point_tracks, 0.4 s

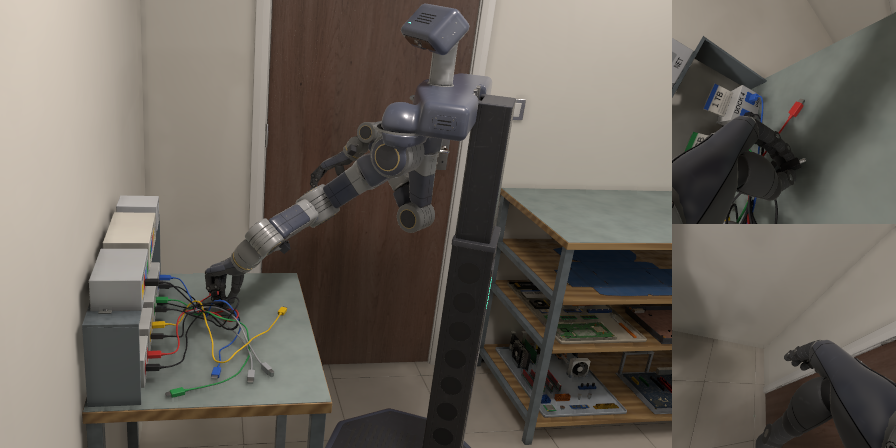R -20 -111 2238, -8 93 36, -95 -18 26, 96, tips 15 -12 123, 21 106 124, 4 106 125, -13 107 122, -28 104 102. L -276 194 1675, -19 95 24, 74 30 -60, 6, tips 15 -36 124, 23 -57 126, 7 -57 125, -10 -43 56, -22 -41 51. Base. Camera 834, 8 -93 -36
0: (331.7, 153.8, 2.196)
1: (345.8, 192.1, 2.224)
2: (312.3, 186.3, 2.253)
3: (0.015, -0.012, 0.123)
4: (0.021, 0.106, 0.124)
5: (0.004, 0.106, 0.125)
6: (-0.013, 0.107, 0.122)
7: (-0.028, 0.104, 0.102)
10: (230.1, 255.9, 1.646)
11: (226.1, 303.9, 1.667)
12: (219.2, 300.0, 1.683)
13: (0.015, -0.036, 0.124)
14: (0.023, -0.057, 0.126)
15: (0.007, -0.057, 0.125)
16: (-0.010, -0.043, 0.056)
17: (-0.022, -0.041, 0.051)
base: (0.000, 0.000, 0.000)

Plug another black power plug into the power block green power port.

0: (331.8, 153.8, 2.196)
1: (345.9, 192.1, 2.224)
2: (312.4, 186.3, 2.253)
10: (228.0, 248.1, 1.630)
11: (226.7, 296.1, 1.655)
12: (219.8, 294.0, 1.662)
13: (0.018, -0.059, 0.114)
14: (0.021, -0.044, 0.121)
15: (0.005, -0.047, 0.120)
16: (-0.011, -0.043, 0.056)
17: (-0.022, -0.042, 0.051)
